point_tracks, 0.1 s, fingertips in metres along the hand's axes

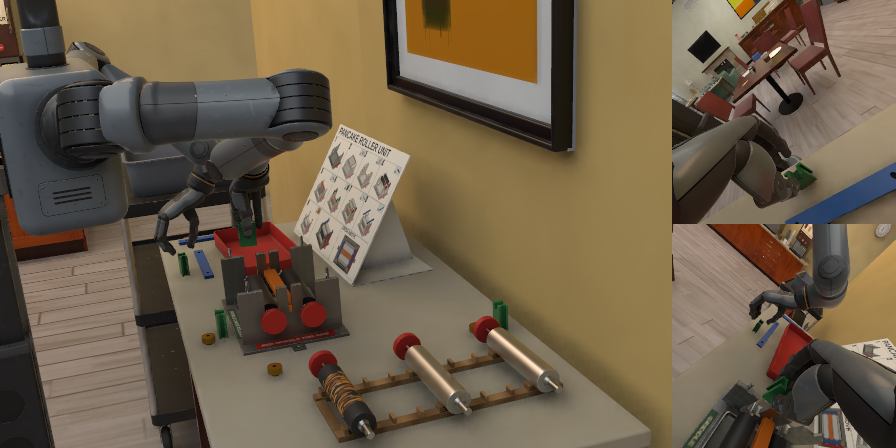R -181 11 1682, 8 95 30, -27 -27 92, 11, tips 17 34 123, 25 61 124, 6 61 125, -15 74 121. L -355 47 1901, 8 95 30, 93 -18 31, 29, tips 17 -24 123, 26 -70 124, 6 -70 125, -15 -70 121. Base. Camera 666, -8 -95 -31
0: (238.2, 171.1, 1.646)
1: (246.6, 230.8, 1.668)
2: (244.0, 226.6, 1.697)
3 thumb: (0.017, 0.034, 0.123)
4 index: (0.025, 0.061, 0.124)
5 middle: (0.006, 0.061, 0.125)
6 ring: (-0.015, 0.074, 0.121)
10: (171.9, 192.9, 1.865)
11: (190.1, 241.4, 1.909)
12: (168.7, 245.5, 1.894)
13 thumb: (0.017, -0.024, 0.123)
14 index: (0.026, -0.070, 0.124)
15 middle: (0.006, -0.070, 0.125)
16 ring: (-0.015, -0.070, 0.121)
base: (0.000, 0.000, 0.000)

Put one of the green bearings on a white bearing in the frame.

0: (238.1, 172.2, 1.646)
1: (246.3, 231.1, 1.674)
2: (244.5, 228.3, 1.692)
3 thumb: (0.020, 0.055, 0.114)
4 index: (0.024, 0.049, 0.120)
5 middle: (0.006, 0.052, 0.121)
6 ring: (-0.015, 0.075, 0.121)
10: (172.3, 194.0, 1.866)
11: (190.3, 242.5, 1.910)
12: (168.7, 246.5, 1.894)
13 thumb: (0.017, -0.023, 0.123)
14 index: (0.026, -0.069, 0.124)
15 middle: (0.006, -0.069, 0.124)
16 ring: (-0.015, -0.071, 0.121)
